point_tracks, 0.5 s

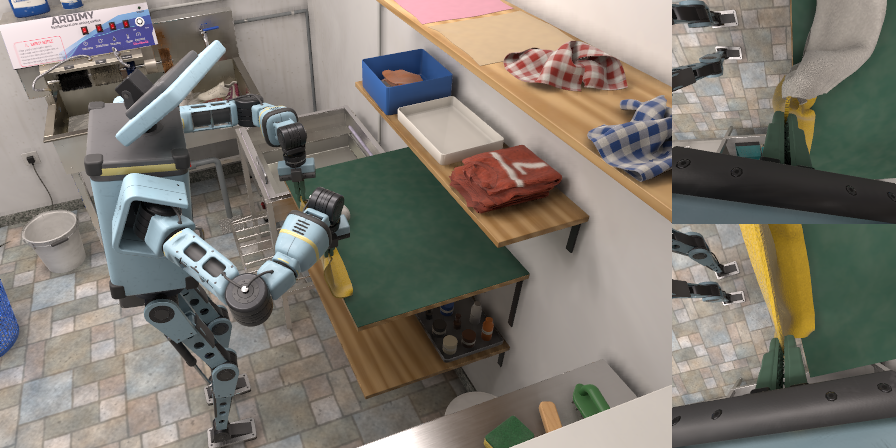R -21 78 1534, 1 61 79, 95 -25 18, 4. L -110 -86 1739, 10 83 55, 99 -10 -3, 3. Base. Camera 2092, -5 -77 -64
0: (326.3, 224.5, 1.439)
1: (323.2, 252.0, 1.532)
2: (331.4, 249.8, 1.536)
10: (294.8, 161.6, 1.673)
11: (303.8, 195.2, 1.739)
12: (296.7, 195.9, 1.739)
base: (0.000, 0.000, 0.000)

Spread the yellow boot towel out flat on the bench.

0: (336.1, 209.9, 1.420)
1: (335.3, 238.1, 1.514)
2: (342.1, 235.9, 1.517)
10: (302.5, 148.1, 1.655)
11: (312.8, 181.8, 1.722)
12: (306.5, 182.8, 1.723)
